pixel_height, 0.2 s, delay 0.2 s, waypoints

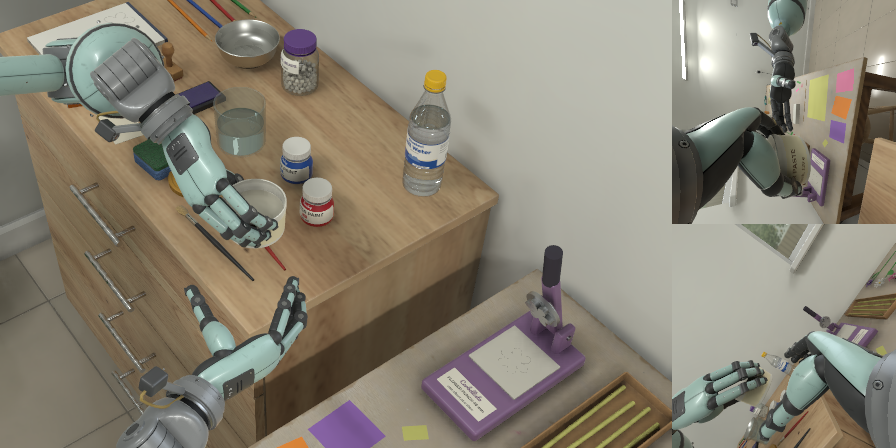R -79 867 734, -14 -4 99, 99 4 14, 96, tips 15 -12 123, 21 106 124, 4 106 125, -13 107 122. L -78 842 840, 69 71 14, -20 0 98, 67, tips 15 -8 124, 21 -89 125, 4 -91 125, -12 -89 122. Camera 1061, 2 71 70, 100 -3 0

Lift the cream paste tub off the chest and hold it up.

R250289186517499501500t500500500 L244216224500501500485t501454487i499528497m501516498r501508500
